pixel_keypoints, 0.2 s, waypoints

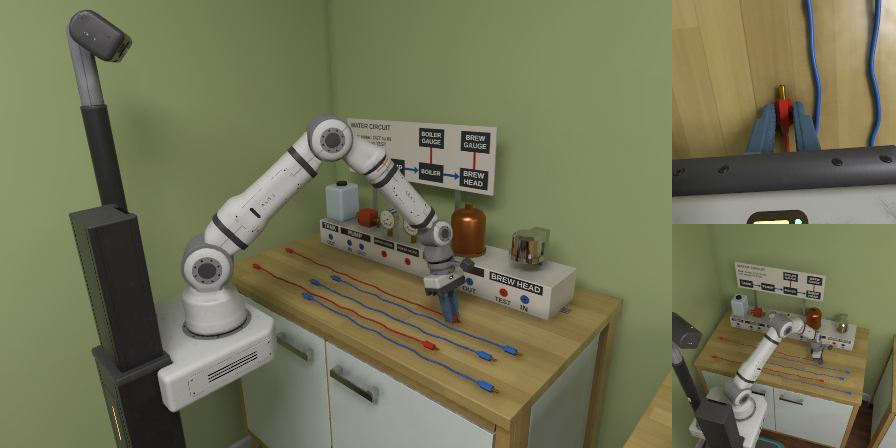R 303 240 1233, 22 97 12, -74 25 -62, 18. Base. Camera 652, -5 -95 -32

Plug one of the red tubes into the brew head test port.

R605570500616633496612637504 B500500500
